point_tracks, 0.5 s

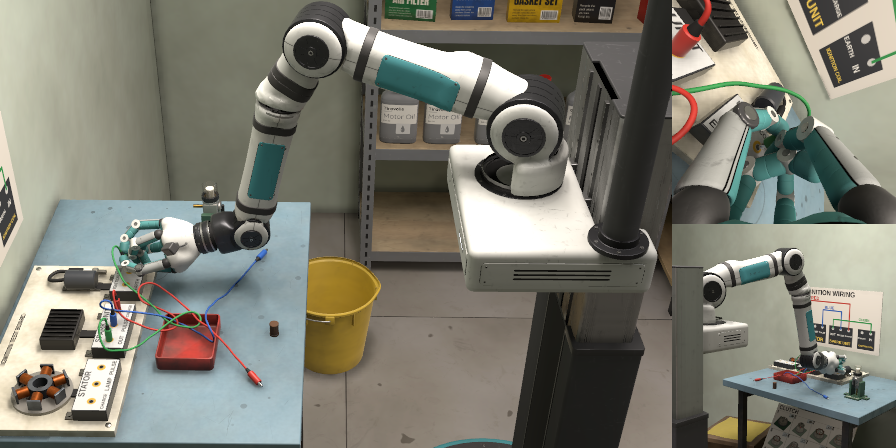R -401 64 1775, -97 24 6, -11 -64 76, 8, tips 0 -6 135, -16 5 115, 6 13 134, -8 15 134, 20 8 90. Base. Camera 1145, 1 -82 -57
0: (182.0, 241.9, 1.767)
1: (120.1, 262.1, 1.764)
2: (121.1, 252.0, 1.786)
3: (0.000, -0.006, 0.135)
4: (-0.016, 0.005, 0.115)
5: (0.006, 0.013, 0.134)
6: (-0.008, 0.015, 0.134)
7: (0.020, 0.008, 0.090)
base: (0.000, 0.000, 0.000)

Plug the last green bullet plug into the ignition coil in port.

0: (181.2, 243.3, 1.772)
1: (119.6, 262.1, 1.772)
2: (120.3, 255.0, 1.787)
3: (0.000, 0.009, 0.121)
4: (-0.021, 0.007, 0.106)
5: (0.002, 0.000, 0.126)
6: (-0.002, 0.003, 0.126)
7: (0.020, 0.006, 0.093)
